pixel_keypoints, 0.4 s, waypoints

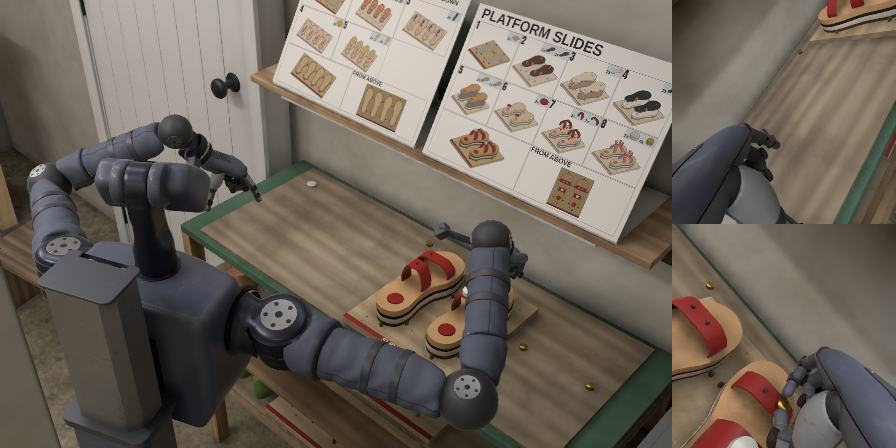R 316 127 1660, 2 81 59, 48 -53 70, 7, tips 18 30 107, 18 60 108, 7 44 67, -10 42 59, -22 40 54. L -234 -50 1881, 1 81 59, -96 19 -23, 72, tips 15 12 123, 15 -105 123, 6 -43 74, -10 -41 66, -22 -39 60. Base. Camera 1991, -1 -81 -59

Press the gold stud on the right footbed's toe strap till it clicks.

R663514504655592503659578505t500500499i500502500m500500507r500498504l500500503 L392399500t500500500i500500500m500500499r500500500l501500500 B500500500
